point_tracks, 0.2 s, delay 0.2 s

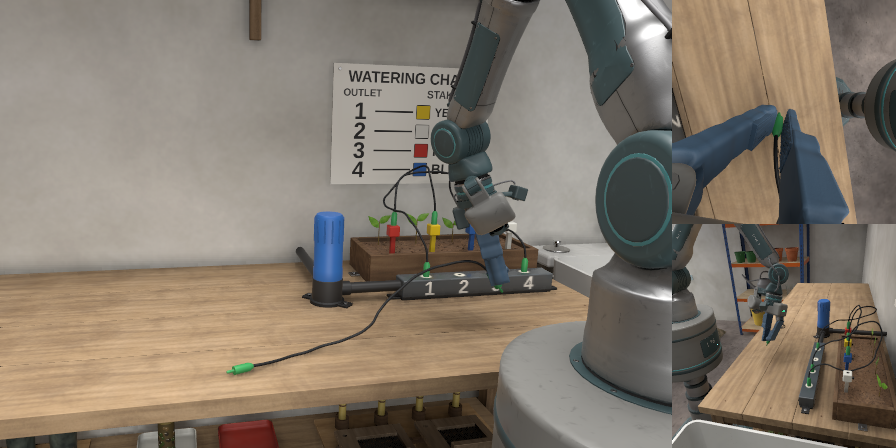R 282 91 1021, 29 95 10, -22 17 -96, 11. Base. Camera 405, 3 -98 -22
0: (479.3, 209.6, 1.009)
1: (497.2, 273.6, 1.036)
2: (498.1, 278.1, 1.006)
base: (0.000, 0.000, 0.000)

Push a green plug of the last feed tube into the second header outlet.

0: (490.7, 197.0, 1.065)
1: (489.8, 260.6, 1.094)
2: (488.7, 263.0, 1.076)
